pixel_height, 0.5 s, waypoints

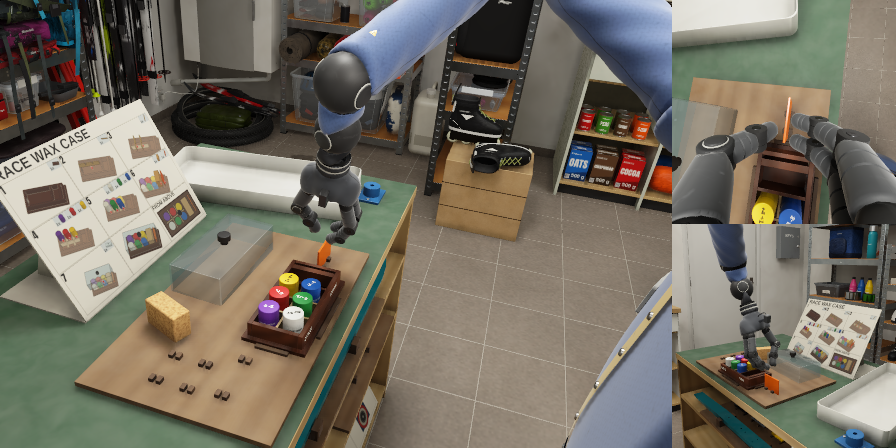R 12 576 965, -4 92 38, 96 14 -24, 16, tips 0 -20 177, 15 18 178, -15 19 178. Camera 687, 3 51 86, 100 -6 0

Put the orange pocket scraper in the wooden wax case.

R324226103494509486501t500500500i500500500m500500500
